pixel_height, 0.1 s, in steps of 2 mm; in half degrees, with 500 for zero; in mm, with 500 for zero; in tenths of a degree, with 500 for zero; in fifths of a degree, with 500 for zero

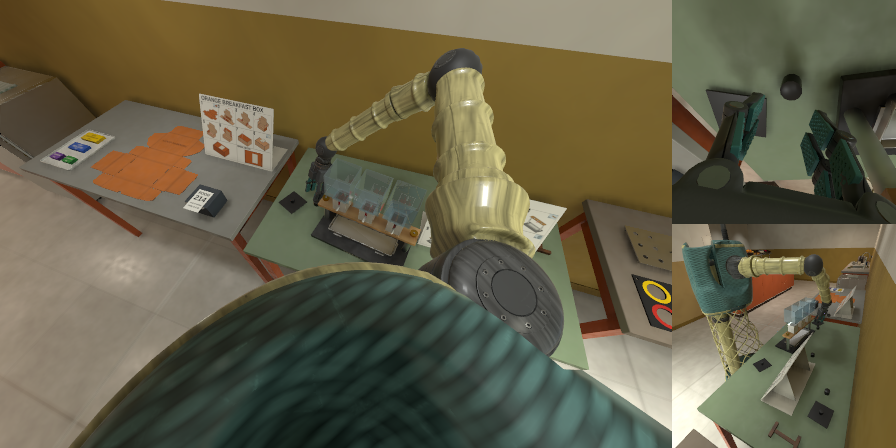R -104 804 693, -28 94 -19, 59 1 -81, 56. Base. Head -34 57. Camera 1637, 0 84 54, 100 0 0

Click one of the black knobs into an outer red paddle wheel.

R314192413 B500500500 E501500
